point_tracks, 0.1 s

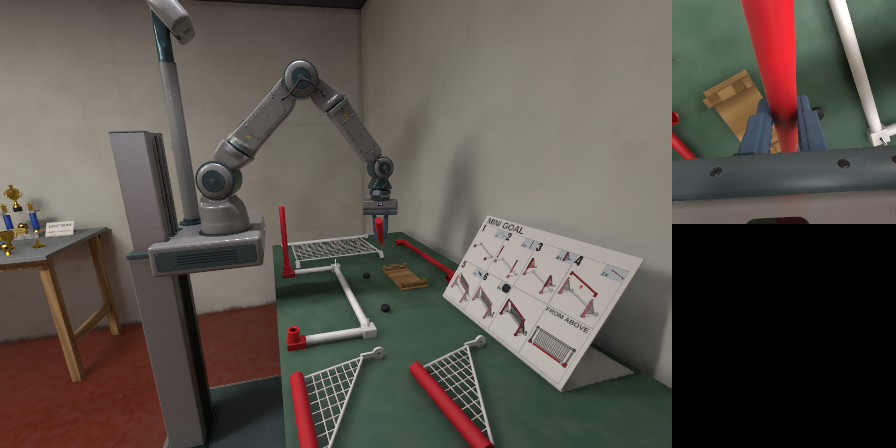R 150 38 1009, 3 98 19, -98 0 17, 20. Base. Camera 492, -4 -97 -24
0: (379.2, 198.8, 0.987)
1: (385.5, 234.4, 1.006)
2: (373.4, 234.3, 1.013)
base: (0.000, 0.000, 0.000)

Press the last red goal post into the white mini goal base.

0: (374.6, 197.5, 0.956)
1: (377.1, 235.0, 0.959)
2: (370.9, 234.8, 0.964)
